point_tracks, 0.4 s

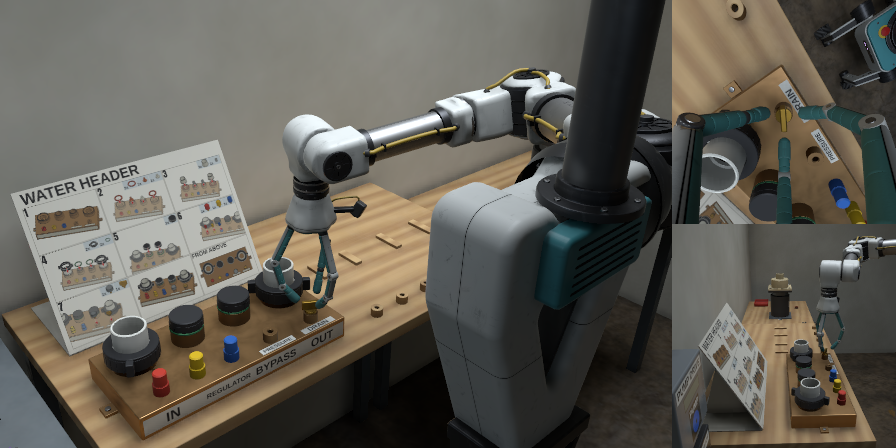R -45 128 1230, -2 88 47, -39 43 -82, 38, tips 0 -25 199, 22 13 199, -22 13 199. Base. Camera 787, 1 -88 -47
0: (310.1, 235.9, 1.173)
1: (316.5, 286.5, 1.253)
2: (303.0, 303.1, 1.206)
3: (0.000, -0.025, 0.199)
4: (0.022, 0.013, 0.199)
5: (-0.022, 0.013, 0.199)
base: (0.000, 0.000, 0.000)

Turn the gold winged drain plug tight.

0: (309.8, 243.8, 1.181)
1: (307.1, 293.0, 1.262)
2: (312.6, 311.1, 1.212)
5: (-0.021, 0.013, 0.199)
